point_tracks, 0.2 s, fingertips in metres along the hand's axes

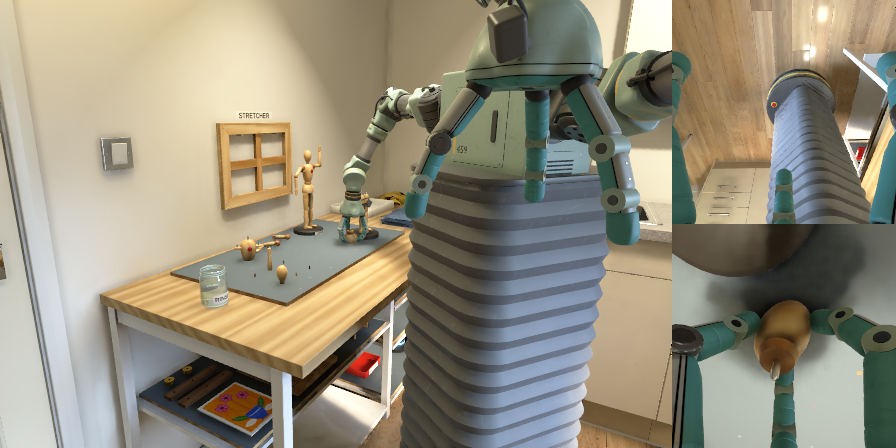R 55 48 1623, -4 94 34, 23 34 -91, 45, tips 0 -30 147, 27 15 147, -27 15 147. L 148 -17 351, 0 97 24, -100 -1 4, 142, tips 0 82 147, 71 -41 147, -71 -41 147. Base. Camera 475, 0 -97 -24
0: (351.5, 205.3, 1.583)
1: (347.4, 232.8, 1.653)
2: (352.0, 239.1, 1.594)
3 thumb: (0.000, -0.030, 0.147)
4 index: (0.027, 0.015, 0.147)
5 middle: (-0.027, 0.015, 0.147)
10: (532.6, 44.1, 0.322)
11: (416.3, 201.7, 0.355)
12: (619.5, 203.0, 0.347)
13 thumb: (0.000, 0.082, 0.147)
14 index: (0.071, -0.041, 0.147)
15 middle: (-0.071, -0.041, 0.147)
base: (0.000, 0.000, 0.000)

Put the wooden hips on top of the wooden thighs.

0: (352.5, 198.4, 1.558)
1: (349.0, 227.3, 1.620)
2: (352.4, 231.8, 1.577)
3 thumb: (0.000, -0.010, 0.139)
4 index: (0.001, 0.001, 0.134)
5 middle: (-0.001, 0.000, 0.134)
10: (532.4, 44.1, 0.322)
11: (416.0, 201.5, 0.355)
12: (619.2, 202.9, 0.348)
